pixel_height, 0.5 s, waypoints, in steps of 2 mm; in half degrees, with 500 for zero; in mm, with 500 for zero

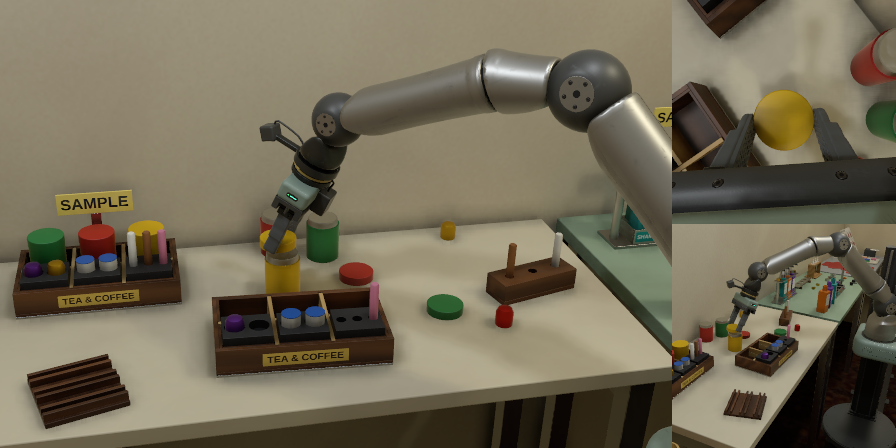R -74 649 1289, -38 91 15, 36 0 93, 55. Camera 1573, 1 44 90, 100 -2 0

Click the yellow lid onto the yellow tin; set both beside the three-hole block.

R283238459500500499491
